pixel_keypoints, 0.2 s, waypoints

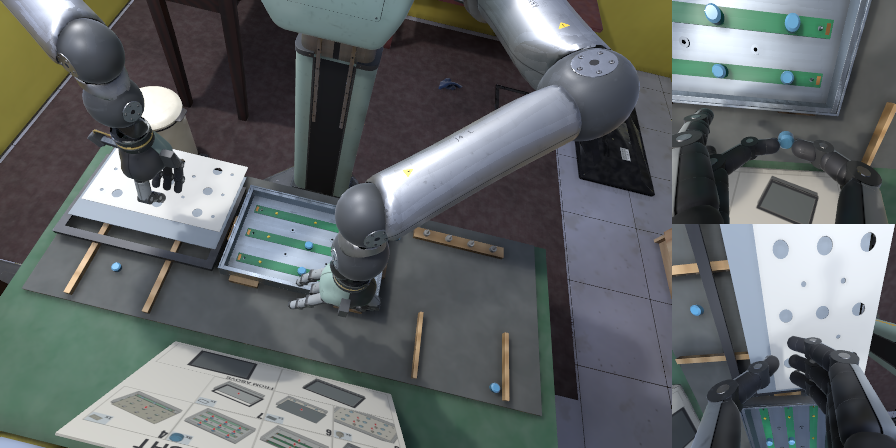R -344 -68 747, -10 47 88, 22 -85 48, 10, tips 0 -15 145, 23 13 146, 0 13 146, -23 13 146. L 10 148 705, -10 48 87, 98 22 -1, 12, tips 0 17 129, 23 -84 142, 0 -12 131, -23 -87 141. Base. Camera 1608, 11 -47 -88

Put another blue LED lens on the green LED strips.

R306390500323459498332438502t500499501i500501500m500501500r500501500 L497502572496546562486542561t500496498i500501500m500506497r500496497 B500500500
